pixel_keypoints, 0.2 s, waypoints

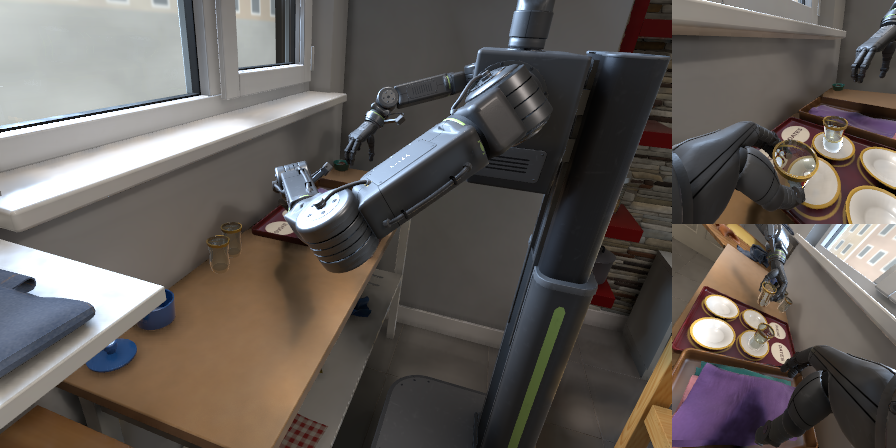R 79 -203 1284, -5 90 43, -82 21 -54, 70, tips 13 -2 105, 20 80 106, 6 81 105, -8 34 55, -18 33 50. L -71 -37 1030, 38 58 72, 62 42 -66, 35, tips 12 -13 105, 20 -60 105, 5 -61 105, -9 -36 47, -18 -35 43. Base. Camera 514, 5 -90 -43

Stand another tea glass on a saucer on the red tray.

R527346500534400498513405502t500500500i500500500m500499500r500500500l500500500 L450437504480479518468470505t501485498i499507499m501506498r500500500l500500500 B500500500
